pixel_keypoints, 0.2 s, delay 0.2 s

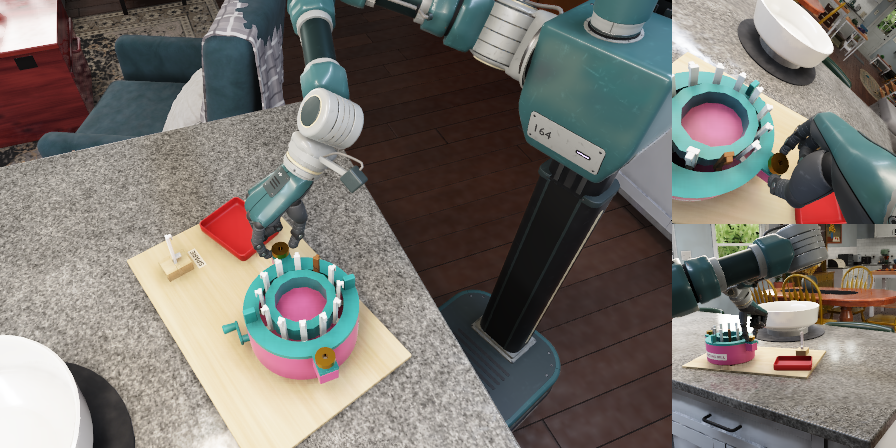R -89 36 788, 2 69 72, -88 35 -32, 17, tips 16 26 124, 15 69 125, 7 45 63, -10 43 56, -22 42 51. Base. Camera 721, -1 -66 -75

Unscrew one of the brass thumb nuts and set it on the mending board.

R436450499456538485432528512t500498500i500501500m500498508r500498508l501498506 B500500500
